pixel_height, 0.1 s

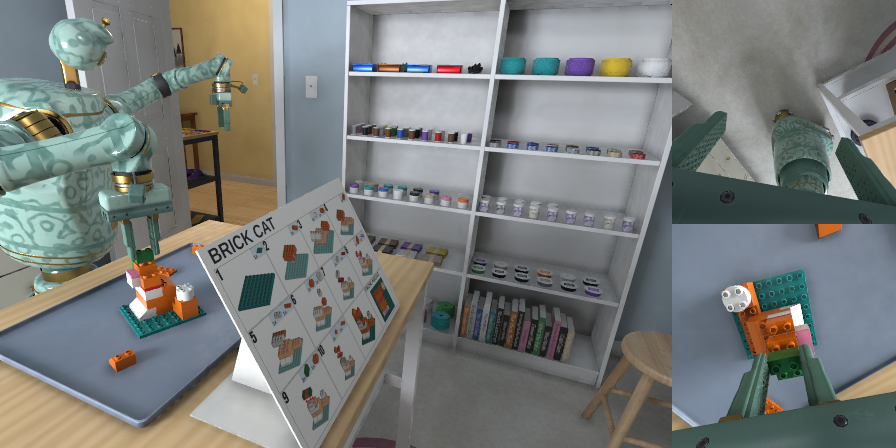R -359 322 723, 0 100 -1, -75 0 -66, 31. L -416 187 1585, -1 100 0, 42 1 -91, 110. Base. Camera 462, 1 34 94, 100 -2 0

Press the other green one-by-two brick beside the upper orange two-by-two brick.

R143249141500500500470 L223125274 B500500500
